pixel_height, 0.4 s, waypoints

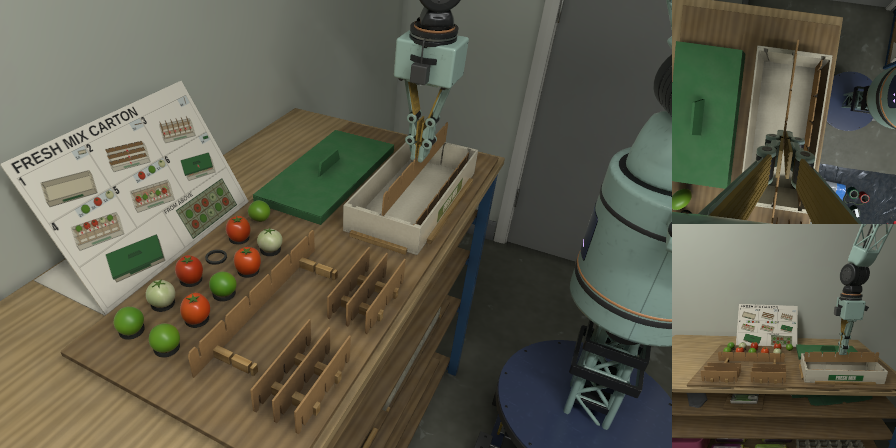R 184 551 1057, -1 100 3, 87 2 -49, 2. Base. Camera 695, 0 58 82, 100 -1 0

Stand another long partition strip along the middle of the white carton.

R418155129500500500499 B500500500
